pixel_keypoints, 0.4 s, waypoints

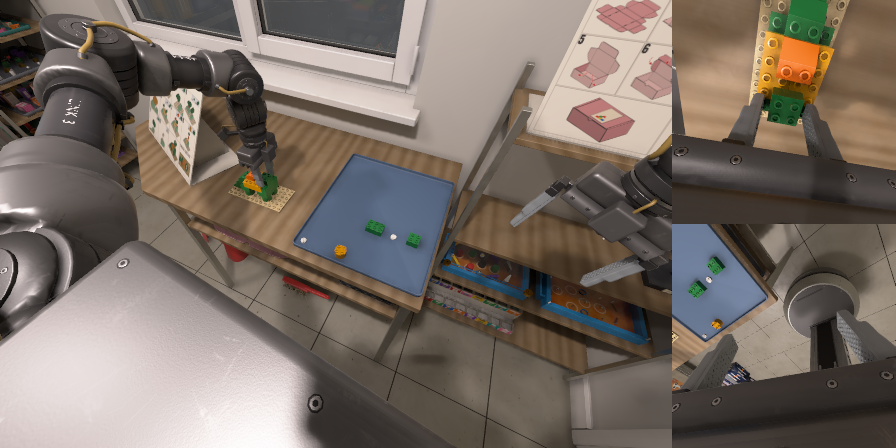R 325 34 401, -21 55 81, 64 71 -31, 110. L -208 -138 791, 0 61 79, 42 -72 56, 43. Camera 625, 0 -61 -79

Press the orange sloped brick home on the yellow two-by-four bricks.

R807457501 L409370508
